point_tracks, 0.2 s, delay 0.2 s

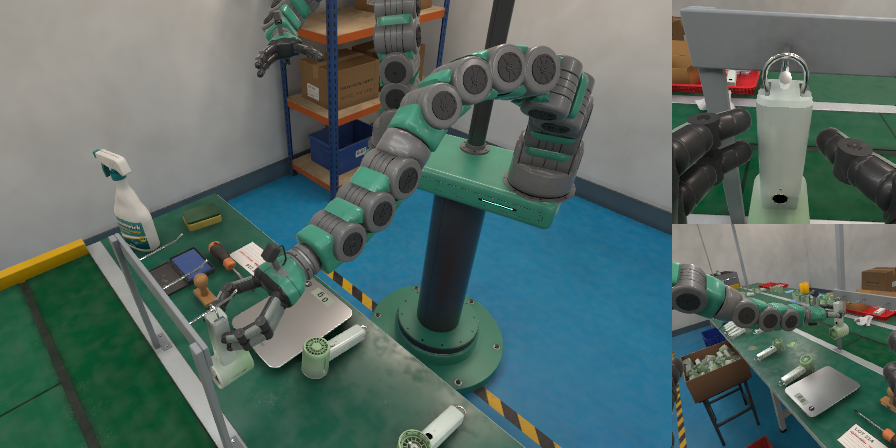R -113 -391 1066, 19 65 -74, -98 21 -7, 126, tips 0 -75 146, 12 74 147, -12 74 147. L -172 157 673, -72 58 -38, -67 -44 60, 41, tips 0 30 145, 12 -29 146, -12 -28 147. Camera 756, -1 -80 -61
0: (283.1, 44.5, 1.155)
1: (317.7, 56.2, 1.071)
2: (258.5, 67.3, 1.061)
3: (0.000, -0.075, 0.146)
4: (0.012, 0.074, 0.147)
5: (-0.012, 0.074, 0.147)
10: (282.8, 276.8, 0.719)
11: (212.7, 314.6, 0.692)
12: (233.2, 337.7, 0.655)
13: (0.000, 0.030, 0.145)
14: (0.012, -0.029, 0.146)
15: (-0.012, -0.028, 0.147)

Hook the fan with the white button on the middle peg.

0: (283.0, 44.5, 1.155)
1: (317.7, 56.2, 1.072)
2: (258.5, 67.3, 1.061)
10: (303.9, 252.9, 0.733)
11: (242.1, 297.2, 0.720)
12: (264.0, 317.5, 0.683)
14: (0.012, -0.028, 0.146)
